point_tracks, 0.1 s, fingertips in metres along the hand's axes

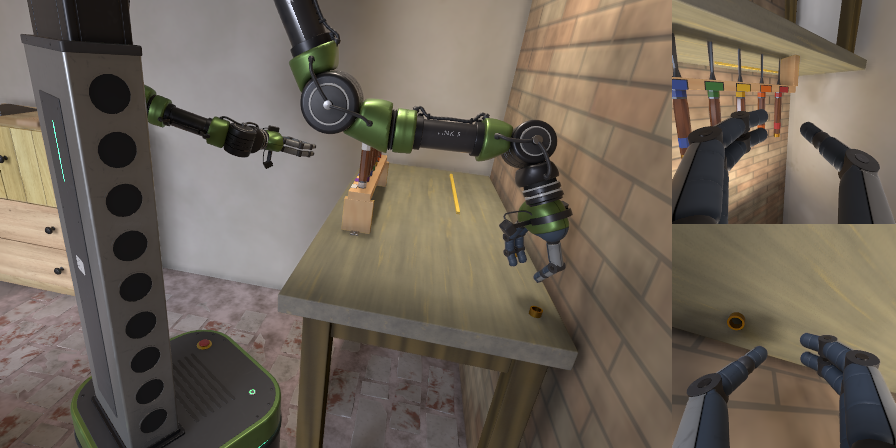R 370 81 772, 6 80 60, -39 -53 75, 36, tips 0 -27 145, 12 26 147, -12 26 147. L -88 -237 1244, 89 9 46, -38 -43 82, 35, tips 0 27 146, 12 -26 146, -12 -25 147. Base. Camera 1181, 8 -92 -39
0: (543.3, 214.2, 0.700)
1: (538.8, 274.1, 0.751)
2: (517.0, 256.3, 0.793)
3 thumb: (0.000, -0.027, 0.145)
4 index: (0.012, 0.026, 0.147)
5 middle: (-0.012, 0.026, 0.147)
10: (269.2, 139.2, 1.189)
11: (303.6, 143.8, 1.266)
12: (309.4, 148.7, 1.221)
13 thumb: (0.000, 0.027, 0.146)
14 index: (0.012, -0.026, 0.146)
15 middle: (-0.012, -0.025, 0.147)
base: (0.000, 0.000, 0.000)

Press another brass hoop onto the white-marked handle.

0: (558.3, 223.1, 0.684)
1: (552.5, 289.3, 0.718)
2: (525.8, 273.1, 0.761)
4 index: (0.012, 0.025, 0.147)
5 middle: (-0.012, 0.026, 0.146)
10: (269.2, 139.3, 1.189)
11: (303.6, 143.8, 1.267)
12: (309.4, 148.8, 1.221)
14 index: (0.012, -0.025, 0.147)
15 middle: (-0.012, -0.025, 0.146)
